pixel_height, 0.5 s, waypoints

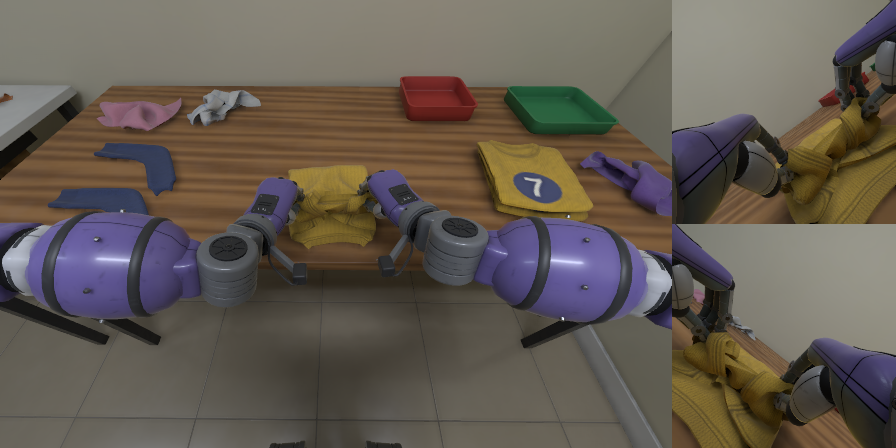R 64 384 360, -22 82 53, -30 -57 76, 0, tips 19 47 121, 22 61 127, 5 56 125, -13 49 122. L -80 384 345, 10 82 56, -15 57 -81, 0, tips 18 -49 121, 22 -62 127, 3 -46 122, -13 -47 122. Base. Head 0 52. Camera 436, 0 78 62, 100 0 0

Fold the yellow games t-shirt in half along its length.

R367200050493501497500t497495501i498493496m499502499r500509500 L294205050494500501500t498506501i498509496m501492502r500491500 B500500500 E495500
